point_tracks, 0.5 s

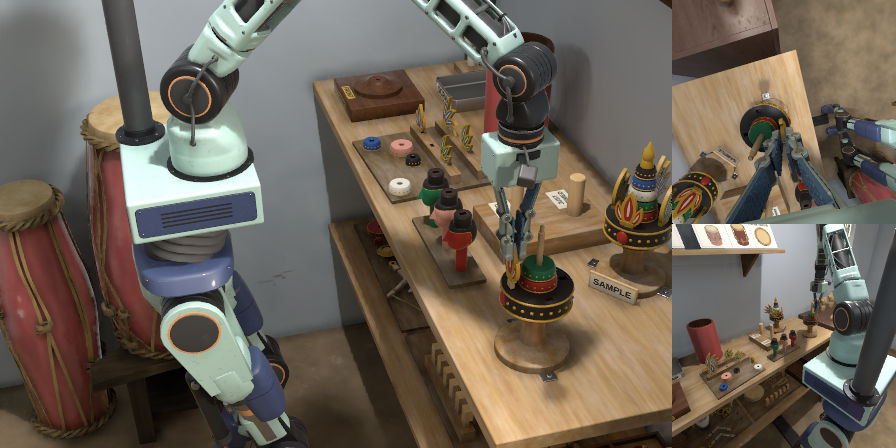R 266 31 1439, 5 84 55, -97 16 -16, 7. Base. Camera 1045, -4 -83 -55
0: (517.1, 174.6, 1.374)
1: (521.1, 242.5, 1.442)
2: (504.2, 245.5, 1.437)
base: (0.000, 0.000, 0.000)

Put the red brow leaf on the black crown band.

0: (515.9, 181.7, 1.381)
1: (517.9, 249.3, 1.448)
2: (505.1, 251.5, 1.445)
